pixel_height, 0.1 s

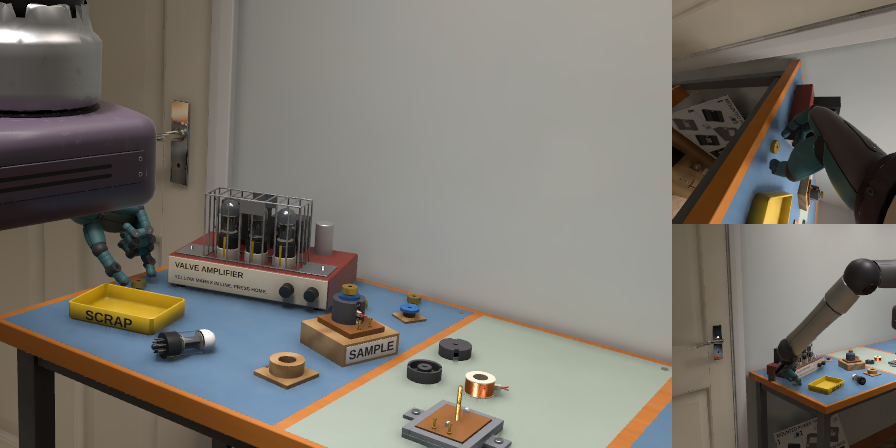R -264 451 1343, 54 77 -35, 54 0 84, 25, tips 15 19 125, 15 75 126, 6 43 74, -10 40 66, -22 39 59. Camera 473, 2 26 97, 100 -7 0

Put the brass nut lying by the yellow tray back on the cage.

R135276016500500500493t500505500i500494500m500501500r501500500l500500500
